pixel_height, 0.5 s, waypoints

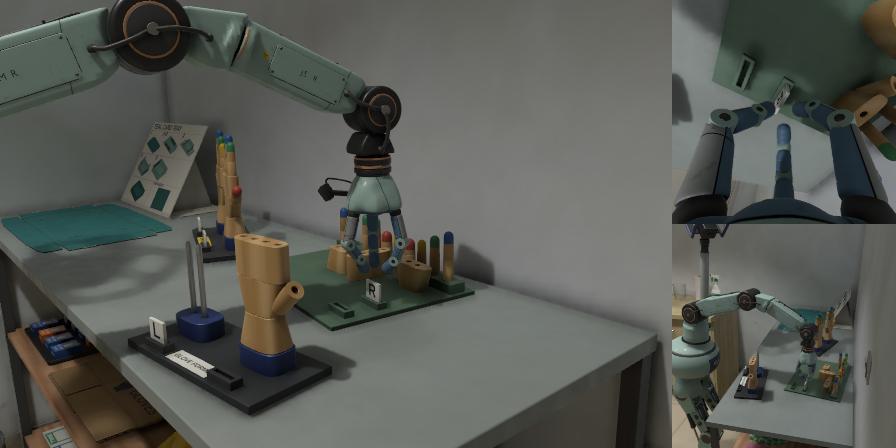R 56 290 965, 1 100 0, 86 -1 50, 24, tips 0 -20 147, 17 10 147, -18 10 147. Base. Camera 372, -1 22 97, 100 3 0

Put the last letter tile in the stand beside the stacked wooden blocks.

R374283046499500500501t500500500i500500500m500500500
